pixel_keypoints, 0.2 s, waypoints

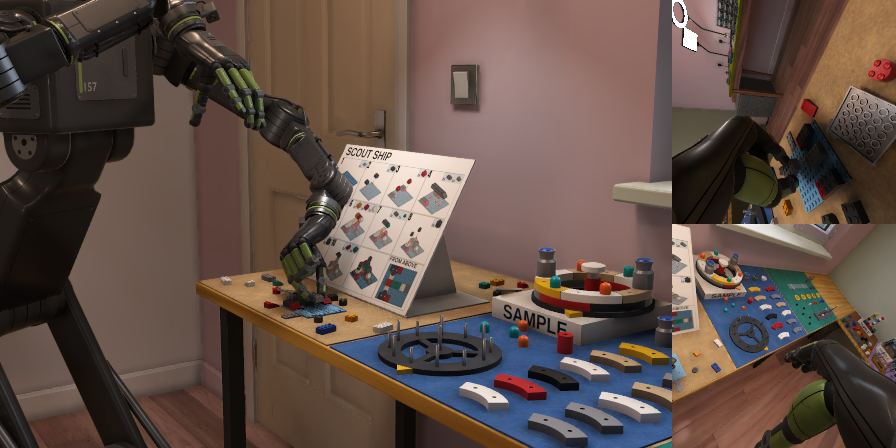R -168 -160 1316, 1 98 17, 88 8 -47, 96, tips 15 -12 123, 21 106 124, 4 106 125, -13 107 122, -28 104 102. L -39 121 1524, 33 89 -33, 83 -10 54, 4, tips 15 -34 124, 16 -60 126, 7 -44 65, -10 -42 58, -22 -41 53. Base. Camera 416, -1 -98 -17

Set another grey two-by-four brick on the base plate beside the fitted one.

R388225500 L458513503483601501473604503t501494499i500506498m500500500r500500500l501500499 B500500500
